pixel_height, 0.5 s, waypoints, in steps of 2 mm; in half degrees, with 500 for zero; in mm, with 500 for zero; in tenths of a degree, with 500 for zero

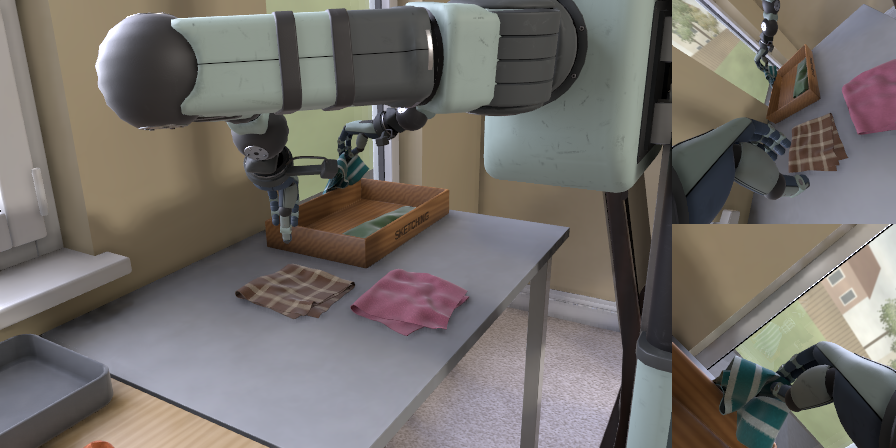R 9 340 1473, -40 87 29, -72 -49 48, 0, tips 12 36 102, 16 49 105, 3 48 105, -11 43 102. L -83 310 888, 1 100 9, -3 9 -100, 40, tips 12 -13 104, 18 -66 105, 3 -65 106, -10 -66 102. Base. Camera 1223, -1 33 94, 100 4 0

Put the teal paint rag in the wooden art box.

R376183412496500494500t504517492i500488495m501493496r500500500 L288226456500500500501t500500500i500500500m500500500r500500500 B500500500
